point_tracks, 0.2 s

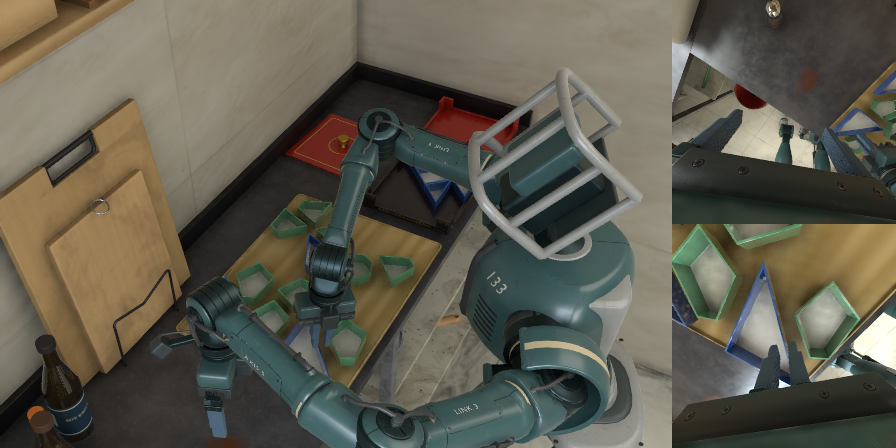R -30 229 1607, -9 76 64, 96 -11 26, 13. L -166 266 1251, 0 75 66, 12 -66 74, 110. Base. Camera 1301, 0 -75 -66
0: (324.8, 296.2, 1.530)
1: (311.6, 340.1, 1.603)
2: (327.7, 337.6, 1.612)
10: (219.7, 345.4, 1.171)
11: (235.9, 362.6, 1.299)
12: (217.8, 431.8, 1.203)
base: (0.000, 0.000, 0.000)

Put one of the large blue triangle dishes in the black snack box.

0: (324.3, 299.0, 1.533)
1: (311.1, 342.8, 1.605)
2: (327.2, 340.4, 1.614)
10: (219.7, 345.3, 1.171)
11: (236.0, 362.4, 1.299)
12: (217.9, 431.7, 1.203)
